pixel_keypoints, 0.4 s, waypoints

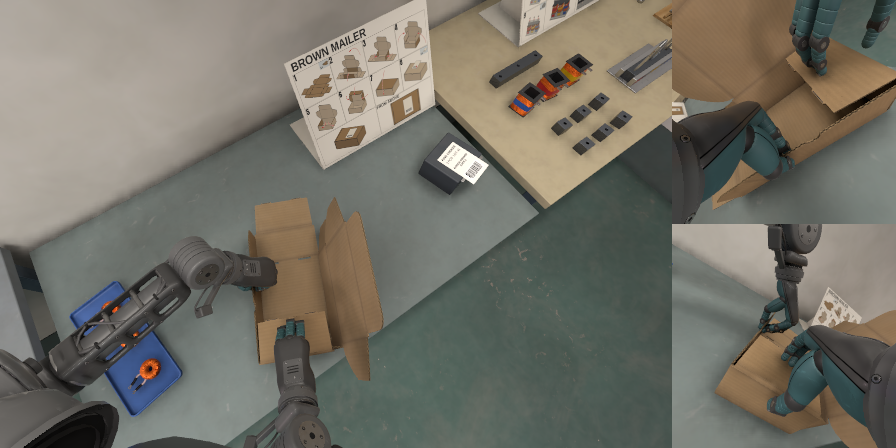R -93 261 692, -3 15 99, -18 -97 14, 63, tips 15 7 124, 21 86 126, 4 83 125, -13 86 122. L -181 146 778, -20 38 90, -96 9 -25, 0, tips 15 -31 123, 20 -42 123, 3 -44 123, -12 -44 121. Base. Head 26 69. Camera 1618, 0 -36 -93

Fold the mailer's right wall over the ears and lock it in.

R453727506473724514457650500t500490500i500510500m499525500r500510500 L423575512419594510427592510t503470488i499512494m502506497r501502499 B500500500
